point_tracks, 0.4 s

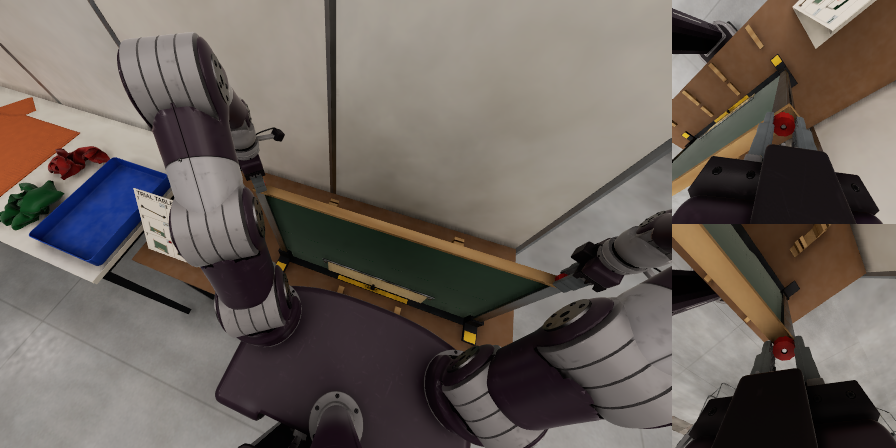R 529 128 600, 0 50 86, 73 -59 34, 30. L -218 -116 742, 0 50 87, -38 -80 46, 29. Base. Camera 1824, 0 -50 -86
0: (613.4, 258.9, 0.497)
1: (560.8, 286.3, 0.592)
2: (570.1, 271.8, 0.609)
10: (245.7, 150.9, 0.638)
11: (256.0, 176.0, 0.753)
12: (260.3, 188.6, 0.731)
base: (0.000, 0.000, 0.000)

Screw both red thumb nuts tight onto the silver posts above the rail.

0: (611.4, 258.9, 0.499)
1: (559.6, 278.5, 0.604)
2: (568.7, 279.6, 0.602)
10: (245.9, 151.5, 0.641)
11: (260.4, 180.5, 0.749)
12: (256.1, 185.3, 0.740)
